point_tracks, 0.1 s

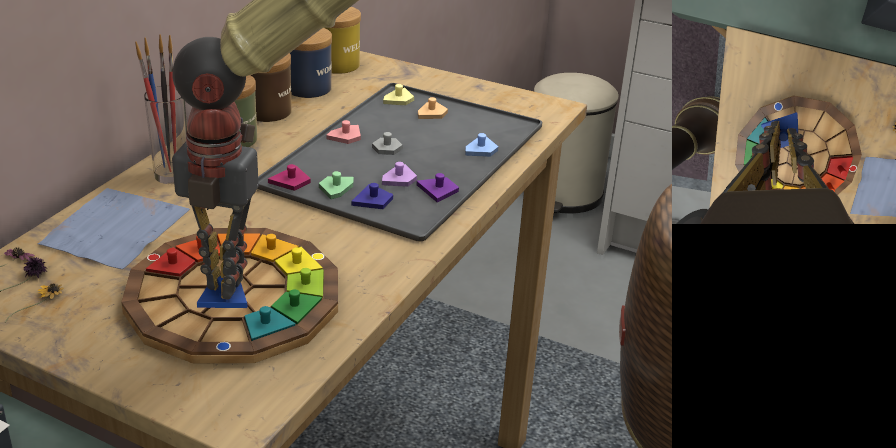R -143 65 1340, 0 84 54, -96 -16 25, 12. Base. Camera 1721, 0 -85 -53
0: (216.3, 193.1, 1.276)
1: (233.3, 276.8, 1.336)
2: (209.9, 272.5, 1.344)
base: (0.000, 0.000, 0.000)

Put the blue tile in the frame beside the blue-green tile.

0: (216.2, 200.5, 1.280)
1: (228.8, 283.2, 1.341)
2: (214.1, 280.6, 1.346)
